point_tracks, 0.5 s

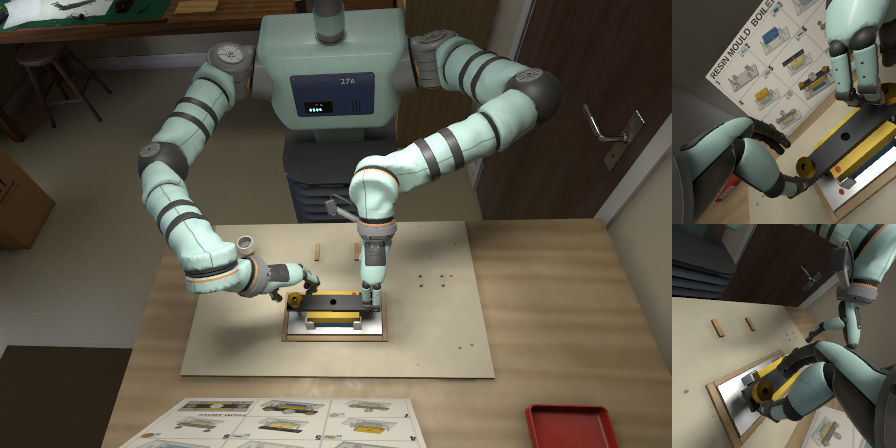R -79 127 753, 8 58 81, 95 -29 12, 42, tips 13 12 105, 20 67 105, 5 67 106. L 63 118 740, 7 59 81, 0 -81 59, 42, tips 12 -12 105, 20 -67 105, 5 -67 105. Base. Camera 1683, -7 -59 -81
0: (280.1, 258.5, 0.656)
1: (275.9, 297.0, 0.749)
2: (308.3, 286.5, 0.757)
3: (0.013, 0.012, 0.105)
4: (0.020, 0.067, 0.105)
5: (0.005, 0.067, 0.106)
10: (369.8, 253.5, 0.643)
11: (368.8, 273.2, 0.758)
12: (370.6, 303.9, 0.722)
13: (0.012, -0.012, 0.105)
14: (0.020, -0.067, 0.105)
15: (0.005, -0.067, 0.105)
base: (0.000, 0.000, 0.000)

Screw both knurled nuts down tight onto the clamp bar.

0: (282.0, 262.9, 0.668)
1: (276.9, 300.5, 0.760)
2: (308.6, 289.9, 0.769)
4: (0.020, 0.066, 0.105)
10: (369.0, 260.0, 0.659)
11: (366.2, 278.5, 0.774)
12: (372.4, 308.5, 0.738)
14: (0.020, -0.066, 0.105)
